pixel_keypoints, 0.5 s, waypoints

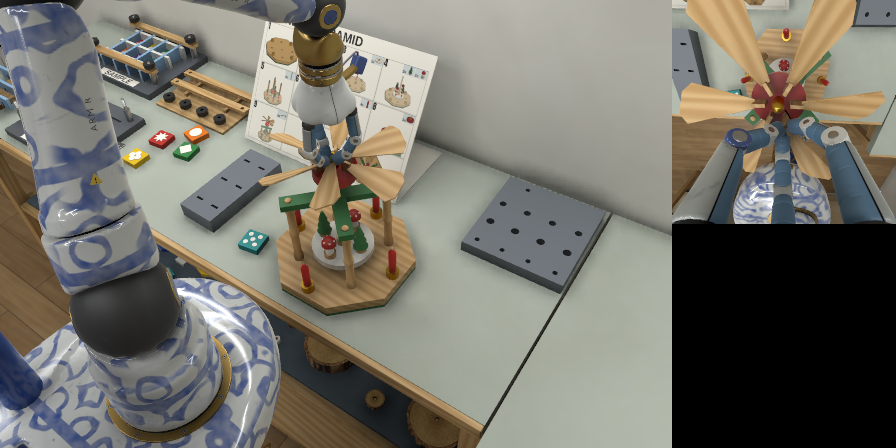R -12 -105 937, 5 66 75, 42 67 -62, 2, tips 0 -6 146, 11 6 146, -7 2 146. Base. Camera 879, -8 -69 -72

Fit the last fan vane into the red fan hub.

R487321517489408514494418518t500508495i488493493m512495493 B500500500
